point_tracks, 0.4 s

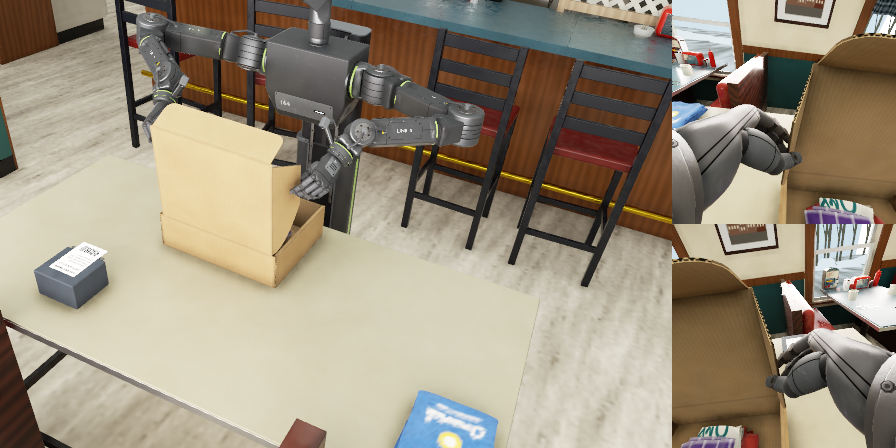R -441 -208 1528, 42 91 -2, -74 33 -59, 10, tips 19 27 105, 20 55 108, 3 44 106, -10 39 101, -23 42 92. L -94 -87 1411, -78 48 39, 6 -57 82, 12, tips 19 -27 105, 18 -56 106, 5 -46 106, -10 -39 101, -23 -43 92. Base. Camera 1031, 9 -81 -58
0: (146.4, 101.2, 1.531)
1: (170.7, 141.4, 1.537)
2: (160.2, 144.3, 1.519)
3: (0.019, 0.027, 0.105)
4: (0.020, 0.055, 0.108)
5: (0.003, 0.044, 0.106)
6: (-0.010, 0.039, 0.101)
7: (-0.023, 0.042, 0.092)
10: (334.8, 160.7, 1.364)
11: (296.4, 183.5, 1.424)
12: (294.9, 190.4, 1.398)
13: (0.019, -0.027, 0.105)
14: (0.018, -0.056, 0.106)
15: (0.005, -0.046, 0.106)
16: (-0.010, -0.039, 0.101)
17: (-0.023, -0.043, 0.092)
base: (0.000, 0.000, 0.000)

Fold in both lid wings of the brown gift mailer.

0: (147.8, 104.0, 1.531)
1: (182.8, 139.6, 1.556)
2: (160.0, 148.0, 1.509)
3: (0.011, 0.002, 0.104)
4: (0.019, 0.077, 0.102)
5: (0.003, 0.067, 0.105)
6: (-0.010, 0.067, 0.103)
7: (-0.023, 0.069, 0.093)
10: (332.5, 162.8, 1.368)
11: (297.1, 176.8, 1.454)
12: (289.1, 192.8, 1.392)
13: (0.011, 0.000, 0.103)
14: (0.017, -0.080, 0.103)
15: (0.004, -0.072, 0.105)
16: (-0.011, -0.073, 0.102)
17: (-0.023, -0.072, 0.093)
